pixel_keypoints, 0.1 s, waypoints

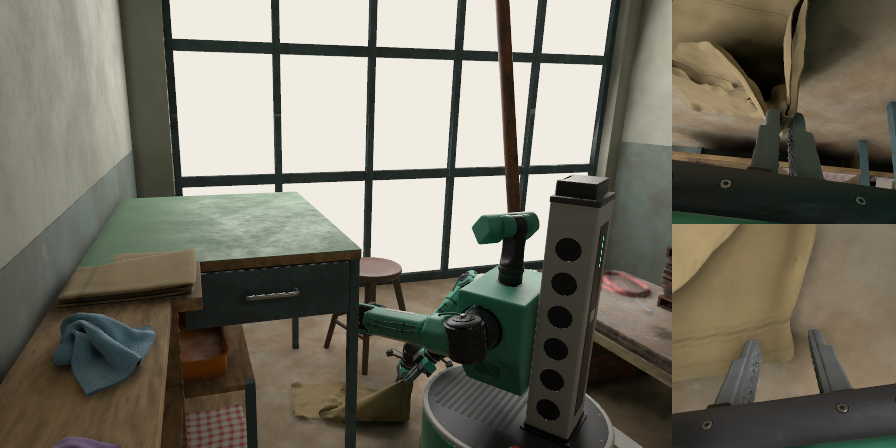R 254 708 2097, -38 90 21, 2 -22 98, 42. L 276 597 1888, -65 74 17, 2 25 -97, 8. Base. Camera 1225, 1 -97 -25

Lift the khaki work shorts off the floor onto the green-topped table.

R570713501 L592698500571732503570728497 B500500500
